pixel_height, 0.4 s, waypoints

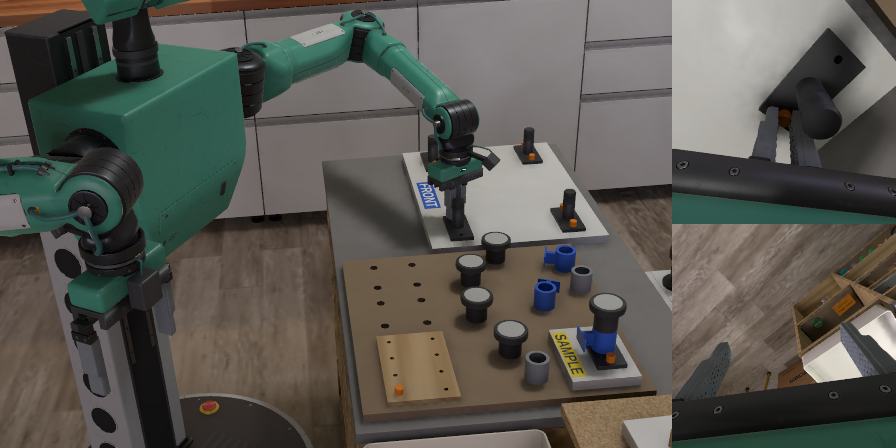R -263 611 829, 0 100 0, 46 0 89, 110. L 203 902 1669, 0 100 0, -83 0 -56, 13. Base. Camera 942, -3 48 88, 100 5 0

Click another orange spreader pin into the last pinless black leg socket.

R135352331500500500500 L454212037500500501487 B500500500
